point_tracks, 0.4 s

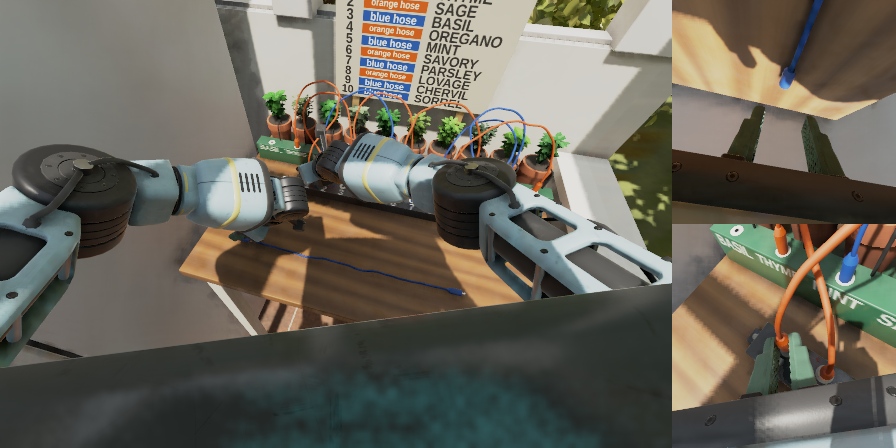R -72 -146 801, -36 -7 93, 87 -40 31, 12. L -235 11 691, -69 28 66, -24 78 -58, 40. Base. Camera 620, 0 -60 -80
0: (323.1, 166.2, 0.689)
1: (304.4, 173.3, 0.796)
2: (314.6, 169.4, 0.806)
10: (264.3, 212.2, 0.611)
11: (232.7, 237.4, 0.673)
12: (243.5, 217.9, 0.708)
base: (0.000, 0.000, 0.000)

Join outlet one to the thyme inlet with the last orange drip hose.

0: (323.4, 169.6, 0.699)
1: (306.8, 175.4, 0.807)
2: (313.2, 172.9, 0.813)
10: (264.2, 212.2, 0.611)
11: (232.7, 237.4, 0.673)
12: (243.5, 217.9, 0.708)
